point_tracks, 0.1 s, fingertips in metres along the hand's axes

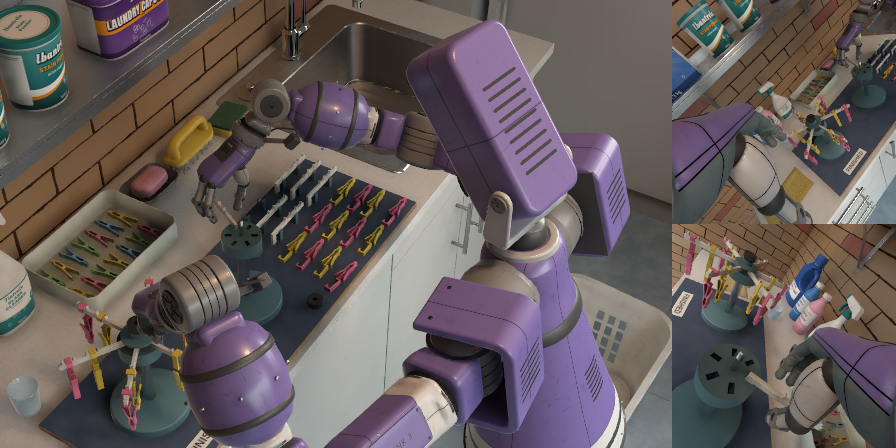R -206 -27 1902, -5 76 65, -83 32 -45, 38, tips 15 20 124, 24 73 126, 6 73 126, -10 42 60. L -205 156 1340, -1 73 68, 62 54 -57, 90, tips 15 6 124, 23 -99 125, 6 -99 125, -10 -40 66. Base. Camera 1477, 1 -73 -68
0: (221.9, 155.8, 1.825)
1: (237.0, 203.2, 1.915)
2: (209.2, 213.1, 1.890)
3 thumb: (0.015, 0.020, 0.124)
4 index: (0.024, 0.073, 0.126)
5 middle: (0.006, 0.073, 0.126)
6 ring: (-0.010, 0.042, 0.060)
10: (167.3, 279.5, 1.258)
11: (200.2, 370.2, 1.308)
12: (154.7, 318.8, 1.371)
13 thumb: (0.015, 0.006, 0.124)
14 index: (0.023, -0.099, 0.125)
15 middle: (0.006, -0.099, 0.125)
16 ring: (-0.010, -0.040, 0.066)
base: (0.000, 0.000, 0.000)

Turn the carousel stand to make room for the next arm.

0: (221.9, 155.7, 1.825)
1: (244.3, 200.5, 1.922)
2: (201.7, 215.8, 1.883)
3 thumb: (0.015, 0.002, 0.124)
4 index: (0.023, 0.091, 0.126)
5 middle: (0.006, 0.091, 0.126)
6 ring: (-0.010, 0.041, 0.065)
10: (167.5, 279.6, 1.258)
11: (200.3, 370.3, 1.308)
12: (154.8, 318.8, 1.371)
14 index: (0.024, -0.099, 0.126)
15 middle: (0.006, -0.100, 0.126)
16 ring: (-0.010, -0.041, 0.066)
